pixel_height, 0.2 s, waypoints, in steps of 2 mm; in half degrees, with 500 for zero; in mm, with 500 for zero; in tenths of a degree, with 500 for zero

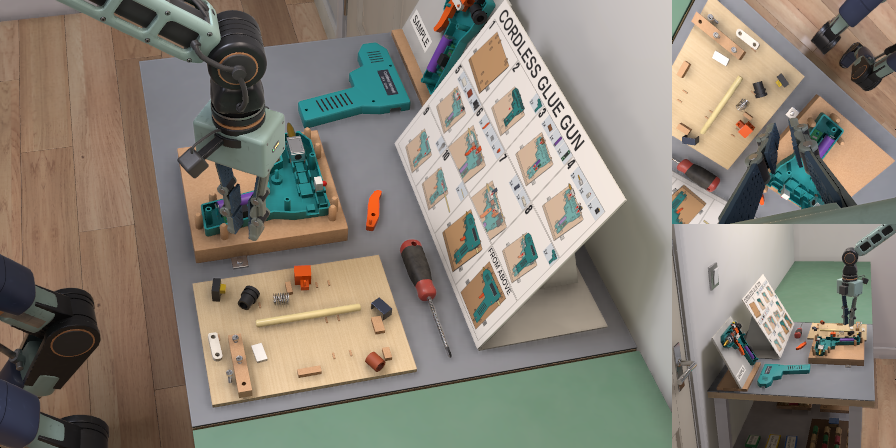R -94 958 888, 0 100 1, -92 0 39, 18. Base. Camera 1880, 2 73 68, 100 -3 0

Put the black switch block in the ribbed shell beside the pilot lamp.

R220247456500467500500 B500500500
